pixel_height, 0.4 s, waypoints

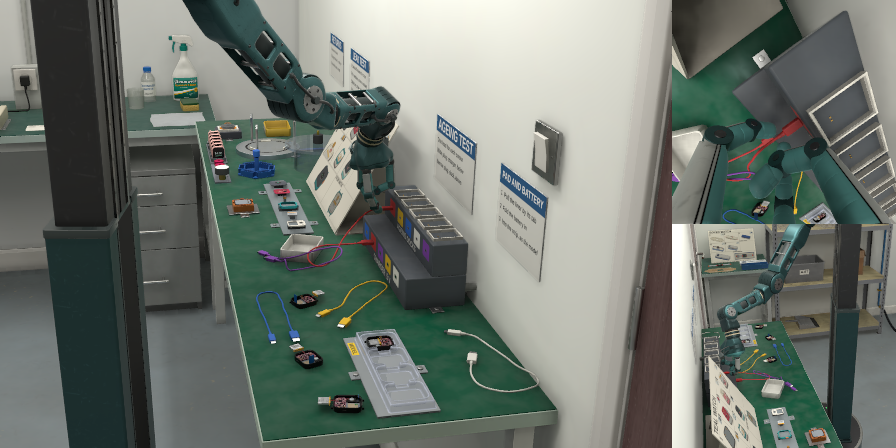R 106 658 1884, 22 98 -4, 60 -17 -79, 23, tips 0 -19 147, -18 -11 99, -16 9 151. Base. Camera 775, 0 35 94, 100 -1 0

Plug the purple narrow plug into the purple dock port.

R380204117500500500499t500500499i500500501m500500501 B500500500
